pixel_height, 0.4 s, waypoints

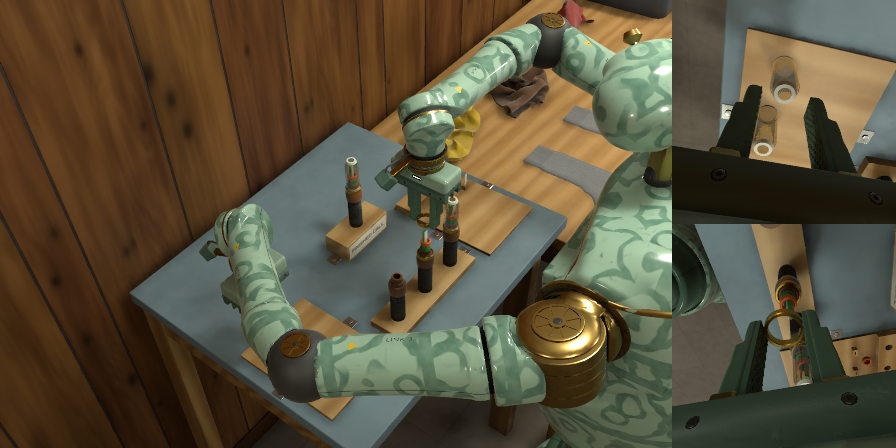R 87 894 941, 0 100 0, -77 0 64, 30. L -204 1006 829, 0 100 0, 65 0 76, 36. Base. Camera 1097, -5 69 72, 100 8 0

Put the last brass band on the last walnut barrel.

R398260153500500501471 L262316090500500500500 B500500500
